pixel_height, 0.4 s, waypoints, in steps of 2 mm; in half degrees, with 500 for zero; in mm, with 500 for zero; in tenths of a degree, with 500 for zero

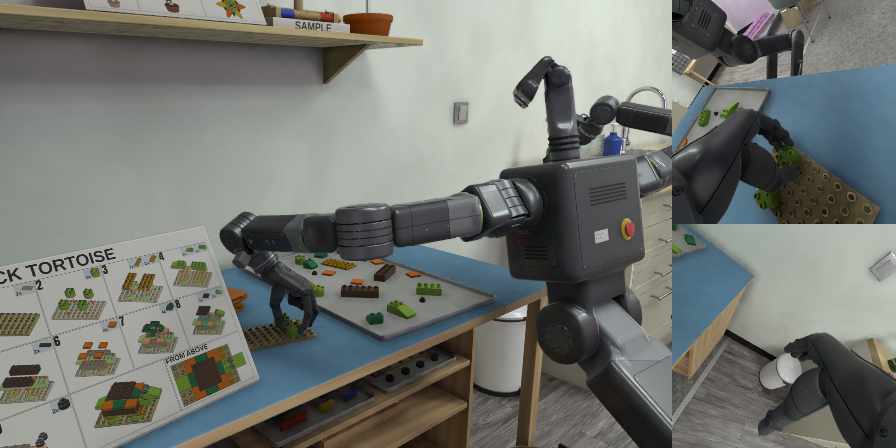R 677 250 1690, 0 100 0, -58 0 81, 96, tips 15 -12 123, 21 106 124, 4 106 125, -13 107 122, -28 104 102. L -90 483 1111, 0 100 0, -100 0 5, 23, tips 15 -27 124, 25 -65 126, 6 -66 125, -10 -43 56, -22 -42 51. Base. Camera 1254, 0 23 97, 100 0 0

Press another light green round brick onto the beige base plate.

R561174502 L292329380500500500485t503473490i497515495m500513495r500500500l501501501 B500500500
